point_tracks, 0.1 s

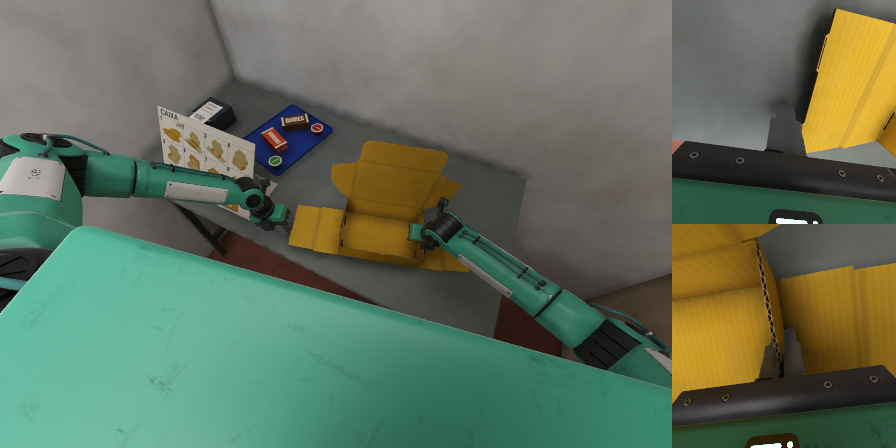R 268 44 891, -2 14 99, 99 15 0, 2. L -166 22 897, 34 50 80, 93 -4 -37, 0. Base. Camera 816, 0 -49 -87
0: (430.4, 232.9, 0.772)
1: (413.6, 236.1, 0.891)
2: (420.3, 237.1, 0.891)
10: (264.7, 210.0, 0.801)
11: (287.2, 229.5, 0.893)
12: (282.0, 229.7, 0.900)
base: (0.000, 0.000, 0.000)

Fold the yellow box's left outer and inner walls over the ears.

0: (433.1, 233.9, 0.771)
1: (414.4, 236.4, 0.889)
2: (420.4, 237.5, 0.890)
10: (264.9, 211.4, 0.803)
11: (287.4, 230.6, 0.896)
12: (282.2, 230.8, 0.903)
